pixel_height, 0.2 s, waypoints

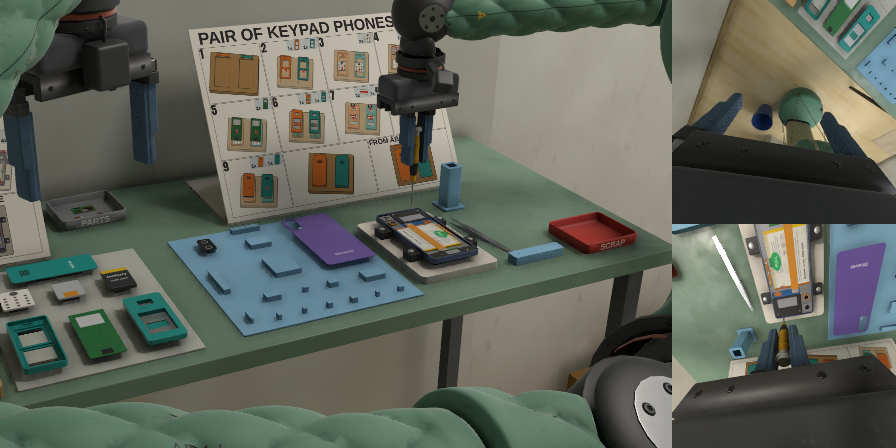R 127 489 1347, 0 100 0, -87 0 -50, 15. L -204 302 785, 0 100 0, 64 0 77, 110. Camera 604, 1 41 91, 100 -3 0

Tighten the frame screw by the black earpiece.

R410154116500399500486 L087165302
